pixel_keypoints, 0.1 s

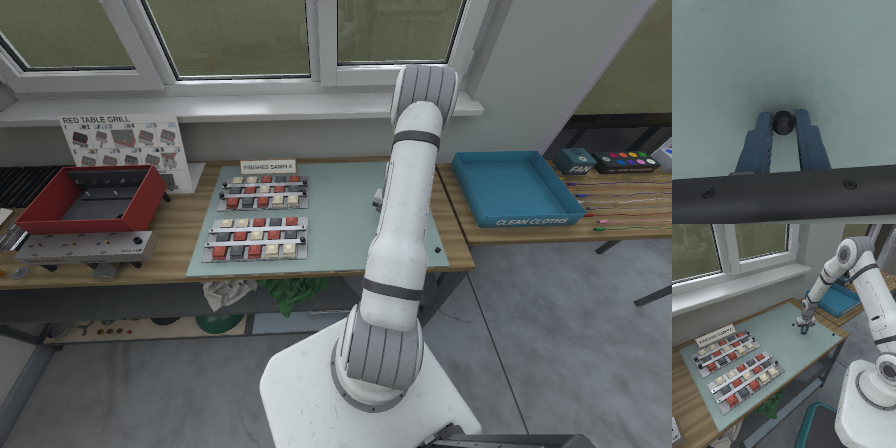R 185 -15 989, 0 62 79, -89 -36 28, 19. Base. Head -27 52. Camera 793, 0 -62 -79

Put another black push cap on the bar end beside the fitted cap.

R554459500553494502545491499 B500500500
